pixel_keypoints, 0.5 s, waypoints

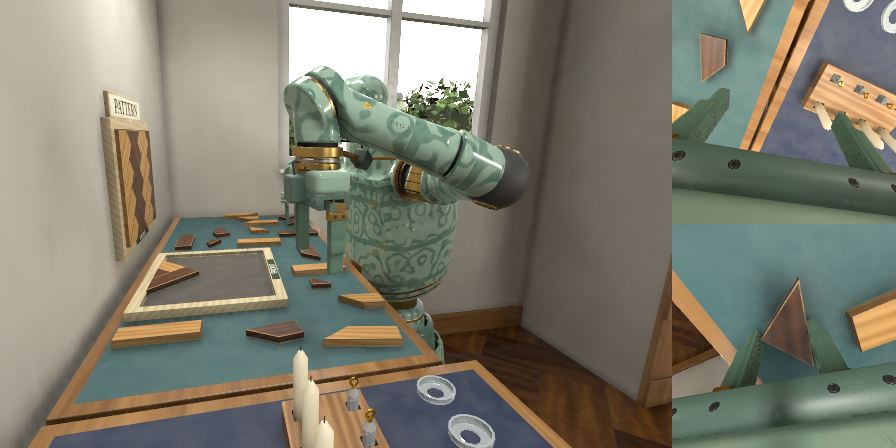R -178 -19 1598, -3 97 23, -100 -2 -5, 48. L -27 41 545, -1 97 23, 43 21 -88, 110. Base. Camera 378, 3 -97 -23

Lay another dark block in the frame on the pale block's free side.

R449433463456478456443476469 L481417499 B500500500
